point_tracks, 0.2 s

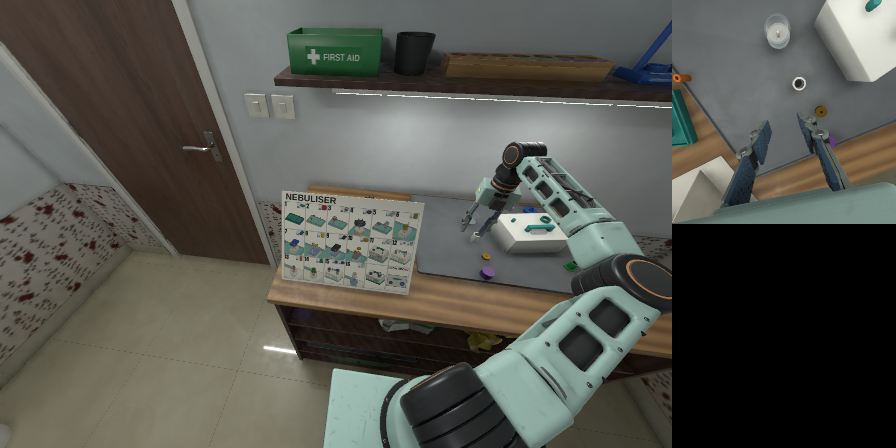R 479 14 778, -1 68 73, 93 27 -24, 47. Base. Camera 682, 0 -69 -72
0: (490.5, 200.8, 0.690)
1: (462.5, 224.3, 0.786)
2: (483.3, 229.6, 0.770)
base: (0.000, 0.000, 0.000)

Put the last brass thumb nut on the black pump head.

0: (505.7, 210.4, 0.681)
1: (475.5, 233.4, 0.775)
2: (497.0, 238.3, 0.761)
